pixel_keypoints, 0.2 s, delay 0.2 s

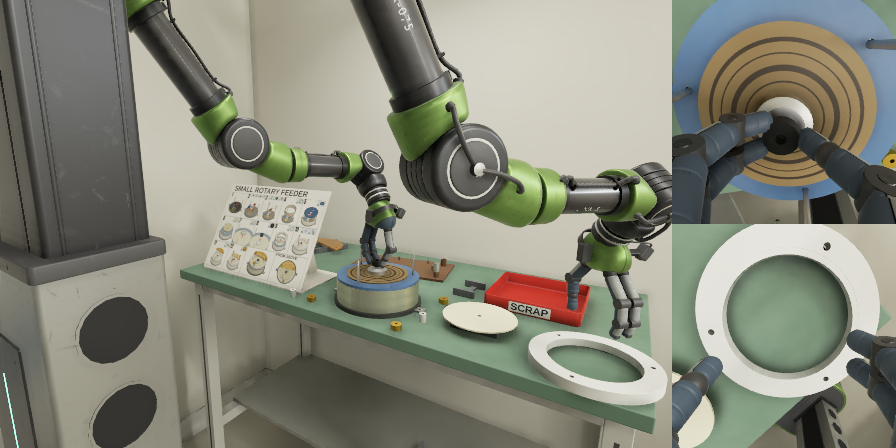R 460 161 712, 1 98 20, 16 20 -97, 93, tips 0 -56 145, 12 54 147, -12 55 146. L 107 91 1023, -4 97 24, 56 22 -80, 18, tips 0 18 145, 12 -17 146, -12 -18 147. Base. Camera 409, -1 -98 -20

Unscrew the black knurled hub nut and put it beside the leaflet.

R765537500732614503784656496t500500500i500500500m500500500 L543482506545552516536551485t500489496i500506498m500510497 B500500500
